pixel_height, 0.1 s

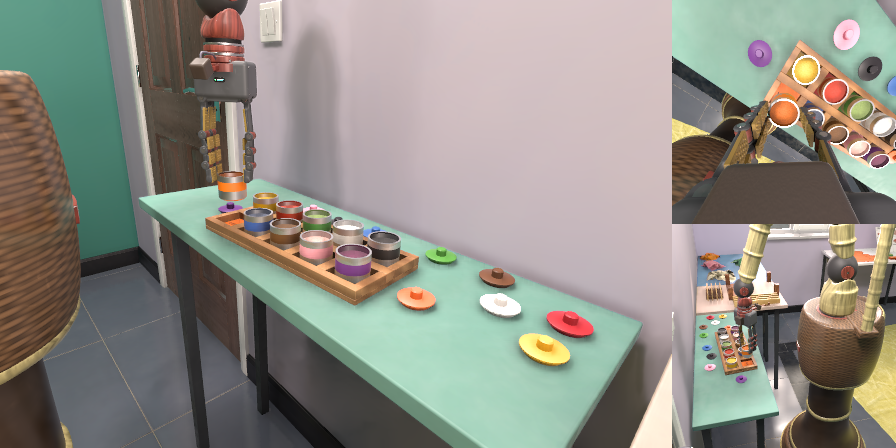R -182 159 685, 0 100 0, 99 0 -13, 49. Camera 275, 1 35 94, 100 -4 0

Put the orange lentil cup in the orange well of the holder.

R230172109500500500496
